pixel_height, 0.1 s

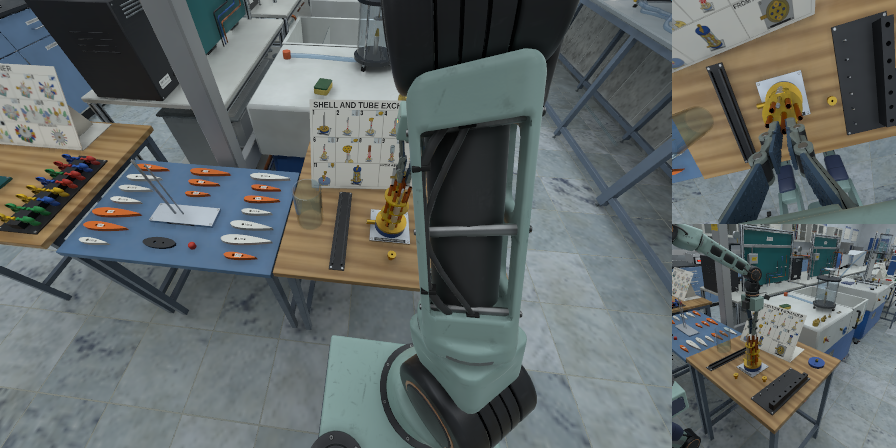R 181 466 497, 0 100 0, 99 0 -11, 8. Base. Camera 704, 0 81 59, 100 0 0

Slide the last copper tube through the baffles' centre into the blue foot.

R402180214501500500492
